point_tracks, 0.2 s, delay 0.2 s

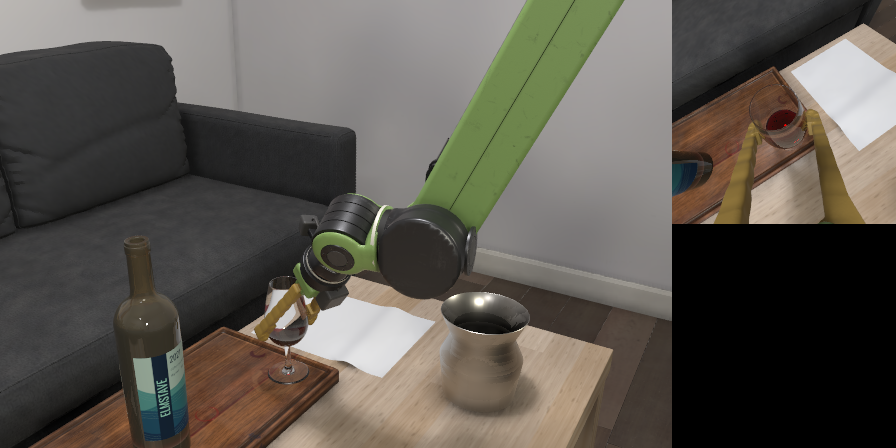R -75 150 996, -36 54 76, 82 -21 54, 67. Camera 632, 0 -93 -37
0: (311.9, 284.4, 0.905)
1: (260.9, 329.9, 0.973)
2: (309.8, 313.2, 1.020)

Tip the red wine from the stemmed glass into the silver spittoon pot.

0: (334.2, 246.7, 0.885)
1: (292.6, 295.3, 0.965)
2: (340.9, 287.5, 0.992)
